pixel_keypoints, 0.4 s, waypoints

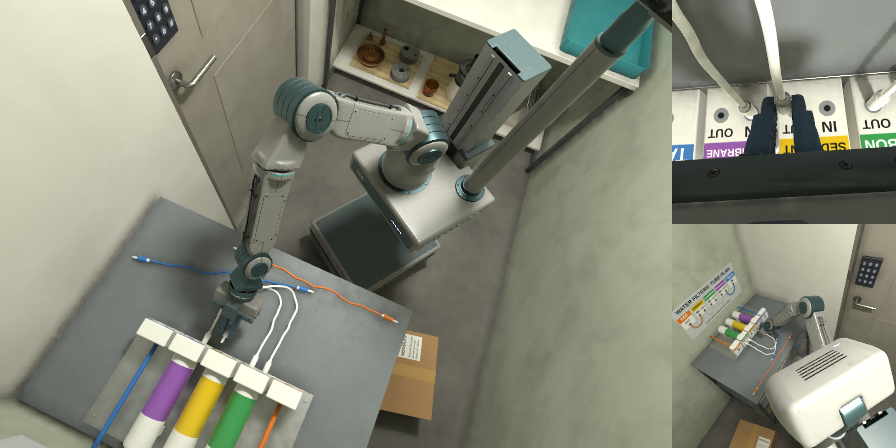R -273 268 891, -38 83 40, 90 44 -6, 13. Base. Camera 1004, 10 -36 -93

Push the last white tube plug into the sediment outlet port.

R405610505389660504396666505
